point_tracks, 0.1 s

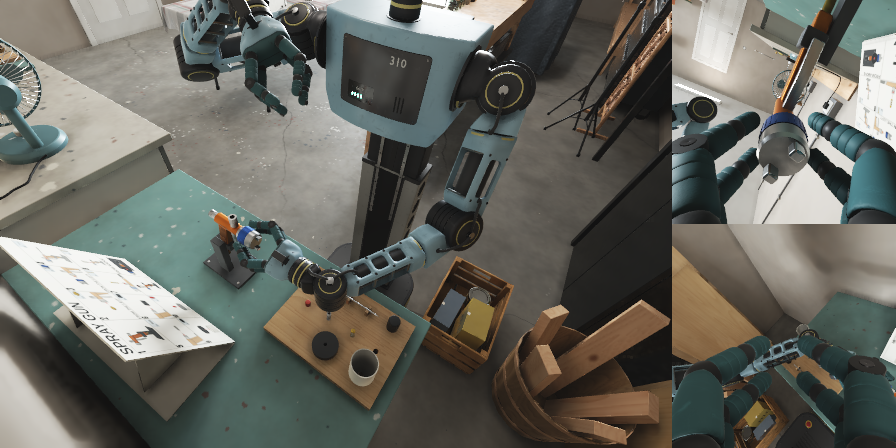R -79 -207 519, 39 92 -9, -91 39 14, 22, tips 19 -19 131, 19 19 131, -19 19 131, -19 -19 131. L -192 32 704, -82 -45 35, -54 82 -21, 39, tips 18 28 131, 19 -28 131, -19 -28 131, -19 28 131. Base. Camera 1559, 4 -66 -75
0: (260.4, 33.8, 0.529)
1: (298.5, 91.2, 0.516)
2: (275.8, 102.8, 0.522)
3: (0.019, -0.019, 0.131)
4: (0.019, 0.019, 0.131)
5: (-0.019, 0.019, 0.131)
6: (-0.019, -0.019, 0.131)
10: (290.5, 264.4, 0.662)
11: (241.1, 248.5, 0.698)
12: (257.0, 226.6, 0.710)
13: (0.018, 0.028, 0.131)
14: (0.019, -0.028, 0.131)
15: (-0.019, -0.028, 0.131)
16: (-0.019, 0.028, 0.131)
base: (0.000, 0.000, 0.000)

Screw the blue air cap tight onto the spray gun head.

0: (260.5, 33.8, 0.529)
1: (298.4, 91.4, 0.516)
2: (276.0, 102.8, 0.522)
4: (0.019, 0.019, 0.132)
5: (-0.019, 0.019, 0.132)
6: (-0.019, -0.019, 0.132)
10: (290.5, 264.6, 0.662)
11: (246.2, 248.5, 0.715)
12: (252.9, 225.6, 0.694)
13: (0.018, 0.028, 0.130)
14: (0.019, -0.029, 0.131)
16: (-0.019, 0.028, 0.130)
